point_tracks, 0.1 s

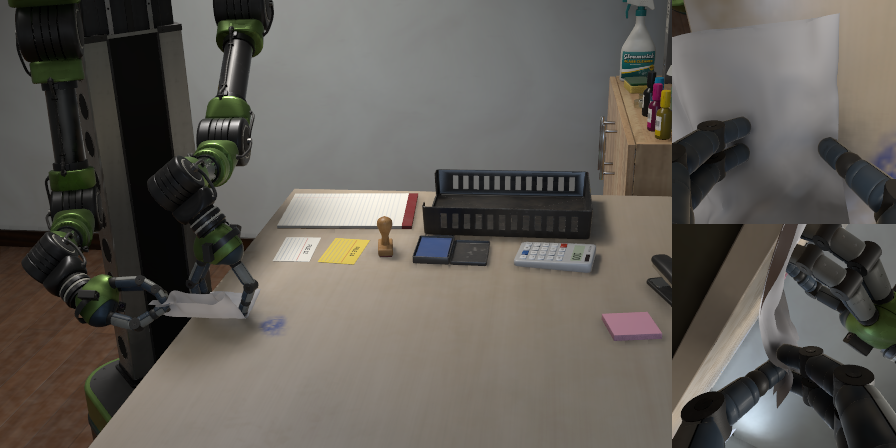R -298 135 1517, 98 3 -21, 9 -95 31, 0, tips 0 -7 146, 12 3 147, -12 4 147. L -198 145 1586, 5 93 36, 92 9 -37, 53, tips 0 36 145, 12 -34 146, -12 -34 147. Camera 714, -6 -93 -36
0: (95.5, 299.4, 1.543)
1: (159.4, 308.2, 1.514)
2: (161.2, 296.8, 1.520)
3: (0.000, -0.007, 0.146)
4: (0.012, 0.003, 0.147)
5: (-0.012, 0.004, 0.147)
10: (217.0, 242.2, 1.543)
11: (241.8, 307.1, 1.573)
12: (206.0, 301.9, 1.600)
13: (0.000, 0.036, 0.145)
14: (0.012, -0.034, 0.146)
15: (-0.012, -0.034, 0.147)

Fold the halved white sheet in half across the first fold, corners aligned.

0: (97.4, 290.0, 1.549)
1: (160.6, 297.9, 1.518)
2: (163.2, 287.4, 1.528)
3: (0.000, 0.010, 0.137)
4: (0.012, -0.011, 0.140)
5: (-0.012, -0.010, 0.140)
10: (216.9, 243.6, 1.545)
11: (242.4, 308.3, 1.574)
12: (205.8, 303.2, 1.602)
13: (0.000, 0.036, 0.146)
14: (0.012, -0.036, 0.148)
15: (-0.012, -0.036, 0.147)
